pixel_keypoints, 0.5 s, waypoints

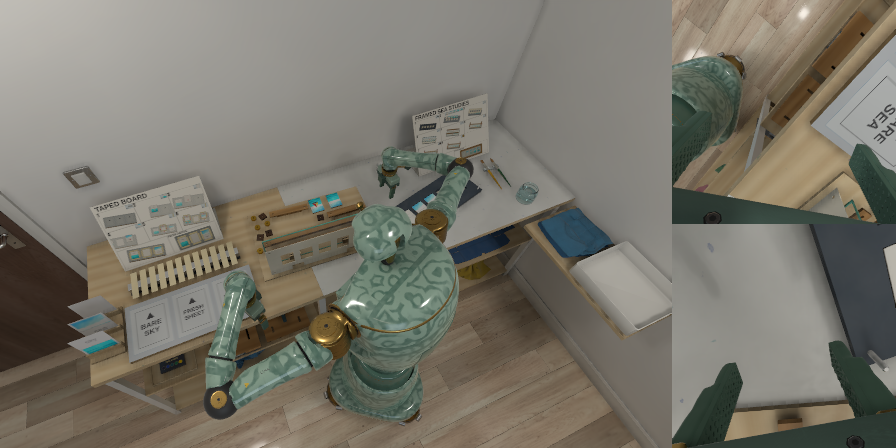R 232 -156 1700, 2 58 81, 46 71 -52, 70. L -274 297 1223, 0 58 82, -75 -54 38, 110. Base. Camera 1382, -1 -58 -82

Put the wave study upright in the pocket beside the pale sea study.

R520419504509443495528449514 L409610501404614501430652501 B500500499
